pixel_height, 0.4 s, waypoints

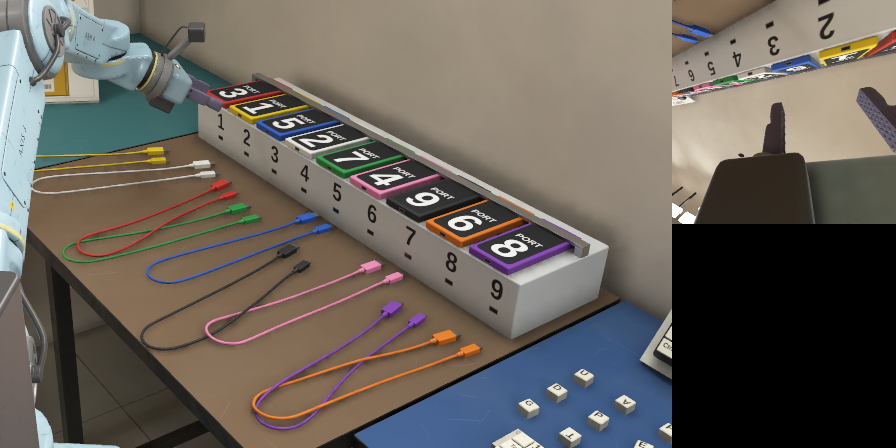R -161 527 1366, 81 50 31, -36 2 93, 72. Base. Camera 679, 3 47 88, 100 -6 0

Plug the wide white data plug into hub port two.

R189140062498479504500 B500500500
